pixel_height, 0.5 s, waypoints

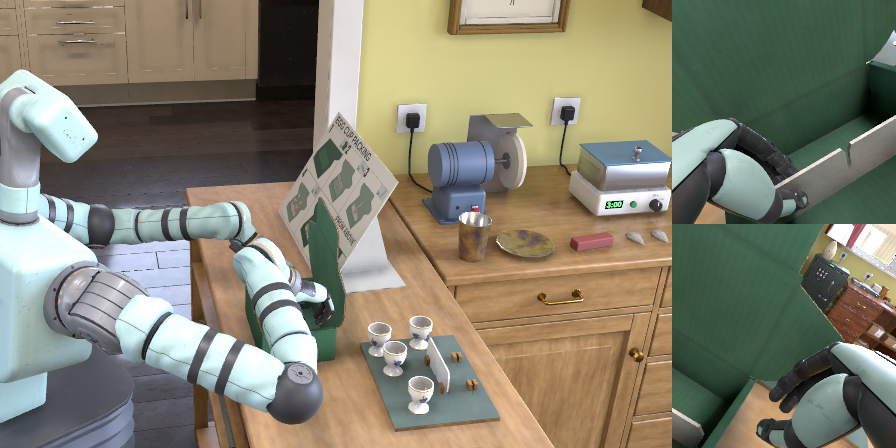R -1 979 1513, -1 95 30, 98 -5 20, 17, tips 13 25 104, 18 54 105, 4 54 105. L -60 1057 1687, 10 90 -41, -97 0 -25, 6, tips 13 -30 104, 18 -49 105, 4 -48 105. Base. Camera 1106, 2 46 89, 100 -5 0

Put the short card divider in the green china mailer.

R363329128477502500501t500500500i500500500m500500500 L281301049t500500500i500500500m500500500 B500500500
